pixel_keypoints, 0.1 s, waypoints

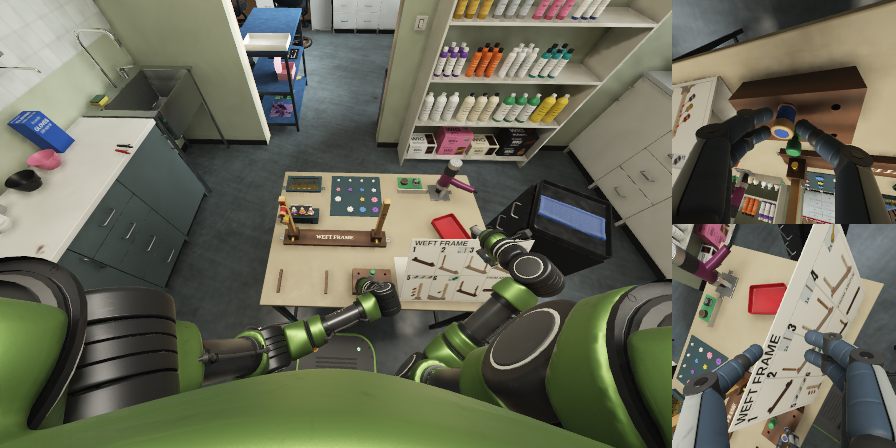R 452 67 699, 29 9 95, 46 86 -22, 45, tips 0 -32 145, 12 31 147, -12 30 147. L 145 241 878, 30 19 94, -92 -23 33, 25, tips 0 21 145, 12 -20 146, -12 -21 146. Base. Camera 955, 0 -51 -86

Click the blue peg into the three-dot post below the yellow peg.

R658531498636515500650546497t500499501i500500500m500500500 L531596512532589507539593514t500489497i500509498m500509498 B500500500
